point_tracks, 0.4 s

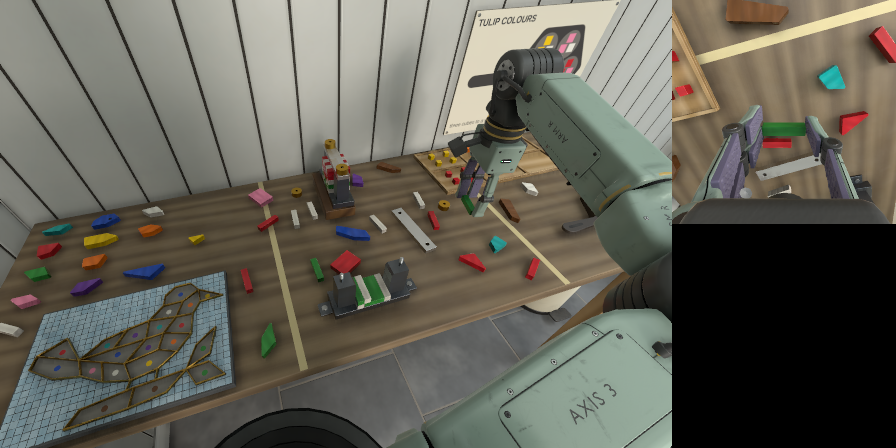R 285 -51 633, 0 71 71, 6 71 -70, 49. Base. Camera 486, 0 -71 -71
0: (494.2, 147.2, 0.548)
1: (466.7, 187.9, 0.657)
2: (479.4, 209.6, 0.608)
base: (0.000, 0.000, 0.000)

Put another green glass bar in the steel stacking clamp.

0: (493.8, 147.0, 0.547)
1: (466.9, 188.6, 0.655)
2: (478.6, 208.5, 0.610)
base: (0.012, 0.045, 0.000)
